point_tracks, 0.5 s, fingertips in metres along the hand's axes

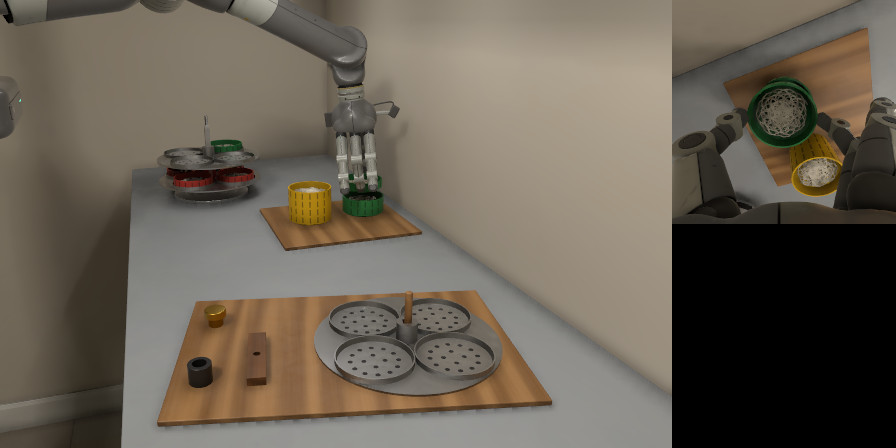R 57 -112 1345, 13 94 32, -8 33 -94, 91, tips 0 -60 176, 30 115 165, 0 54 178, -30 113 166. Base. Camera 434, -1 -94 -33
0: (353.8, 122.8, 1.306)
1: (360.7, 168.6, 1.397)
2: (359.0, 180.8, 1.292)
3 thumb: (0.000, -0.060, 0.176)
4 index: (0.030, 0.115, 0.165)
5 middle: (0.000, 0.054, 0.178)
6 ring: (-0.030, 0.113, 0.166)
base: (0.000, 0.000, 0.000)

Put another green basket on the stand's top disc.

0: (315.6, 101.3, 1.341)
1: (325.8, 148.2, 1.423)
2: (318.8, 156.9, 1.333)
3 thumb: (0.000, -0.057, 0.176)
4 index: (0.030, 0.116, 0.165)
5 middle: (0.000, 0.049, 0.178)
6 ring: (-0.030, 0.108, 0.169)
